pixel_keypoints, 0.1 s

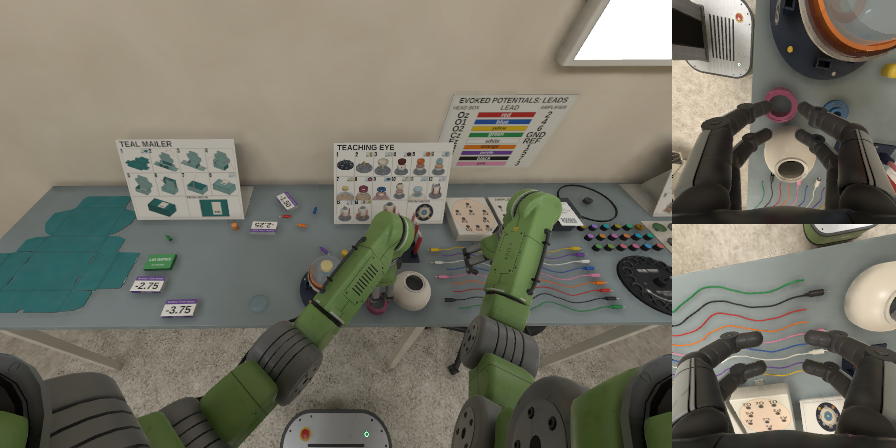R 421 130 757, 0 64 77, -99 -9 8, 40, tips 18 -28 131, 18 28 131, -18 28 131, -18 -28 131. L 112 178 741, -1 64 77, -15 -76 63, 28, tips 18 22 146, 18 -22 146, -18 -22 146, -18 22 146. Base. Head 0 50. Camera 791, 0 -64 -77

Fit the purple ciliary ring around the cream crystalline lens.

R665530500658568500632564501t500500500i500500500m500500500r500500500 L546569527538584534543619513t500515500i500484500m500485500r500515500 B500500500 E499500
